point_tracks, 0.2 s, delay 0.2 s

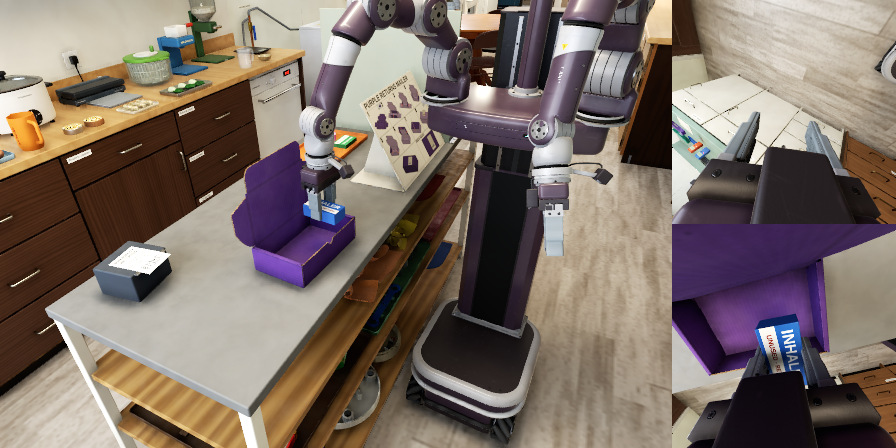R -31 -36 1110, 4 84 54, 57 -46 68, 46. L 419 45 862, 5 100 6, 39 -7 92, 66. Base. Camera 673, -5 -84 -53
0: (319.4, 164.5, 1.046)
1: (314.3, 214.6, 1.088)
2: (330.1, 203.0, 1.132)
10: (551.2, 183.8, 0.855)
11: (551.3, 243.8, 0.902)
12: (553.9, 249.1, 0.823)
base: (0.000, 0.000, 0.000)

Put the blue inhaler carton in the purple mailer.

0: (296.1, 179.5, 1.020)
1: (293.4, 229.7, 1.064)
2: (308.0, 218.4, 1.104)
10: (551.0, 183.9, 0.856)
11: (551.2, 243.8, 0.902)
12: (553.7, 249.2, 0.823)
